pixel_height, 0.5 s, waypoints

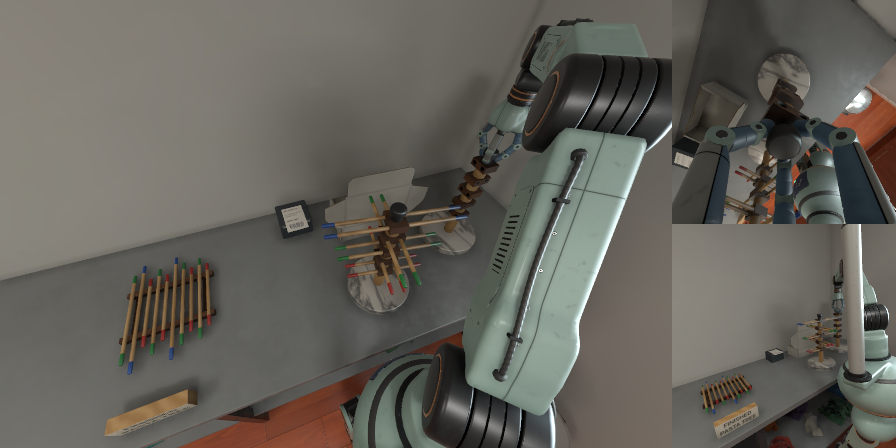R 425 411 584, 0 100 0, 34 0 -94, 21, tips 0 -20 145, 16 10 146, -14 9 146. Base. Head -22 50. Camera 766, 0 77 64, 100 0 0

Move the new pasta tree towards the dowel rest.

R494145387502500499485t500527484i467480473m532481472 B500500500
